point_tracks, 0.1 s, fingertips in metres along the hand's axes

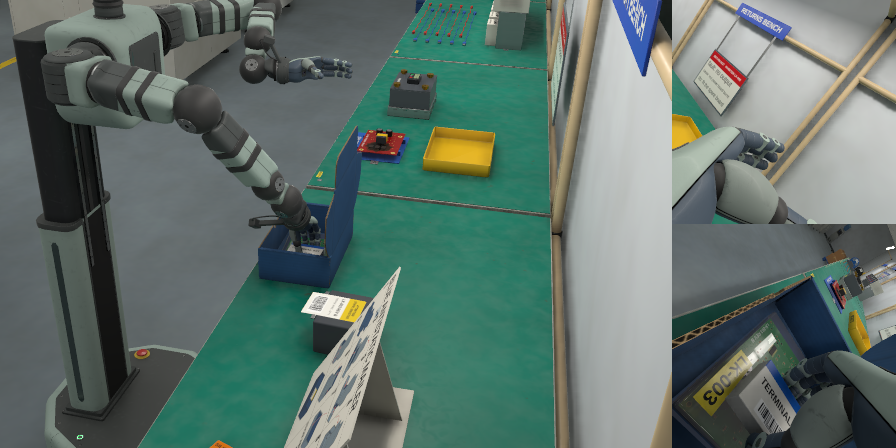R -73 64 1786, 13 89 44, 22 -46 86, 45, tips 13 11 104, 17 68 105, 3 68 105, -11 68 102. L -4 -361 1809, 74 33 -58, -67 35 -66, 81, tips 13 11 103, 18 -89 104, 3 -89 105, -10 -90 102. Base. Camera 940, 2 -88 -47
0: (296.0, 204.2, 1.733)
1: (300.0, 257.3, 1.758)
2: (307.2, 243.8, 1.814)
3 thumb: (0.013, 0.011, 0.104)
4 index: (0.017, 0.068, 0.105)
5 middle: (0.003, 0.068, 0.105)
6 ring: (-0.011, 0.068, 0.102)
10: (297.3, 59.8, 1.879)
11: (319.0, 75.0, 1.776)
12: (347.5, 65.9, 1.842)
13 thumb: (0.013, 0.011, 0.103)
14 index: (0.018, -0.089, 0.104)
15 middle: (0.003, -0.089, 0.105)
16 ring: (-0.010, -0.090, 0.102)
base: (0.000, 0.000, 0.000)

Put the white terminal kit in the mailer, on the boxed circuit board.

0: (296.0, 206.1, 1.734)
1: (300.8, 257.5, 1.766)
2: (306.4, 247.0, 1.809)
3 thumb: (0.013, 0.026, 0.103)
4 index: (0.017, 0.059, 0.104)
5 middle: (0.003, 0.063, 0.104)
6 ring: (-0.010, 0.066, 0.102)
10: (297.3, 59.7, 1.879)
11: (319.0, 75.1, 1.777)
12: (347.5, 65.9, 1.843)
13 thumb: (0.013, 0.011, 0.102)
16 ring: (-0.011, -0.090, 0.102)
